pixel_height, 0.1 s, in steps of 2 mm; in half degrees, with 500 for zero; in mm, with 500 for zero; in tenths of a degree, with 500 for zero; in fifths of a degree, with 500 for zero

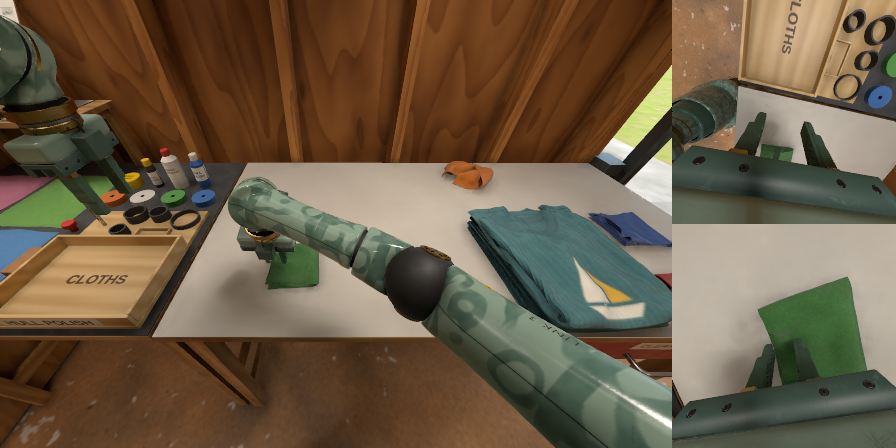R -145 453 367, -4 98 21, 100 4 -1, 27. L -391 248 335, 0 100 1, 0 -1 100, 49. Base. Head 0 43. Camera 1306, 0 68 73, 100 0 0

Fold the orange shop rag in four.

R273254432500500503503 B500500500
